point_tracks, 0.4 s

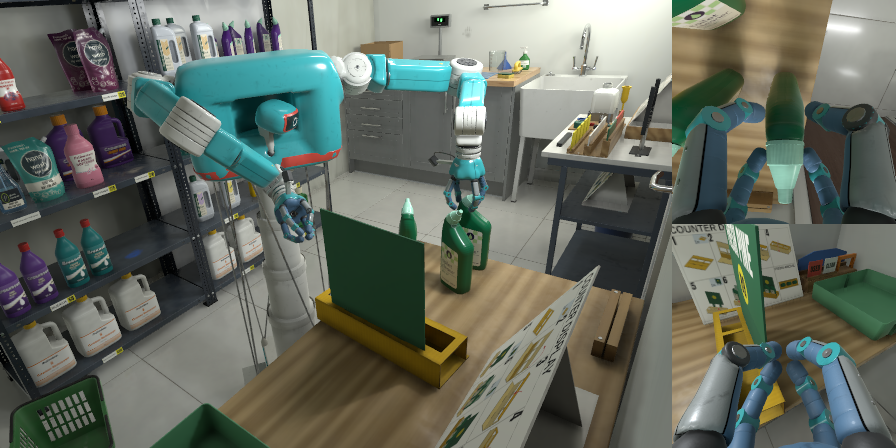R -72 22 980, 39 61 -69, -67 70 24, 11, tips 0 -12 123, 12 0 123, 0 12 123, -12 0 123. L 334 -54 1133, 8 89 44, -24 -41 88, 50, tips 0 33 123, 30 0 123, 0 -31 122, -31 0 123. Base. Camera 666, -8 -89 -44
0: (286.3, 201.6, 1.062)
1: (307.5, 227.8, 0.976)
2: (298.5, 237.4, 0.983)
3: (0.000, -0.012, 0.123)
4: (0.012, 0.000, 0.123)
5: (0.000, 0.012, 0.123)
6: (-0.012, 0.000, 0.123)
10: (466.7, 157.8, 1.080)
11: (457.7, 197.4, 1.164)
12: (471.1, 207.5, 1.102)
13: (0.000, 0.033, 0.123)
14: (0.030, 0.000, 0.123)
15: (0.000, -0.031, 0.122)
16: (-0.031, 0.000, 0.123)
base: (0.000, 0.000, 0.000)

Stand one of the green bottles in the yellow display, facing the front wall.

0: (286.2, 201.6, 1.062)
1: (307.5, 227.8, 0.976)
2: (298.4, 237.5, 0.984)
6: (-0.011, 0.000, 0.123)
10: (466.7, 157.7, 1.080)
11: (458.8, 198.2, 1.159)
12: (470.1, 206.6, 1.107)
13: (0.000, 0.026, 0.123)
14: (0.025, 0.000, 0.123)
15: (0.000, -0.025, 0.123)
16: (-0.026, 0.000, 0.123)
